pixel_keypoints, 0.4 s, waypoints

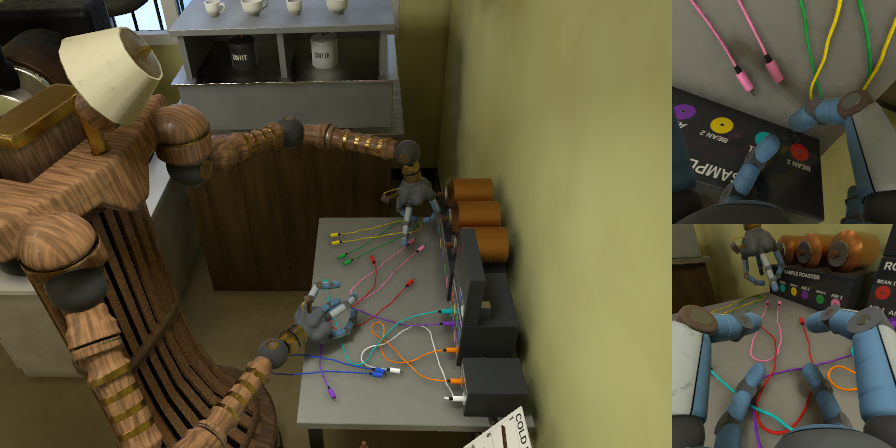R 25 228 1648, 69 -44 58, 51 86 4, 76, tips 0 -48 179, 48 0 179, 0 48 179, -48 0 179. L 300 -7 1952, 23 80 55, -86 -10 51, 23, tips 0 21 163, 146 0 157, 0 -21 163, -146 0 157. Base. Camera 1328, -5 -77 -64

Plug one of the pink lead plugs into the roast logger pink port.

R479644499498589499516634500t500500500i500500500m500500500r500500501 L575462502574503501585504501t500499500i500500500m500500500r501500500 B500500500
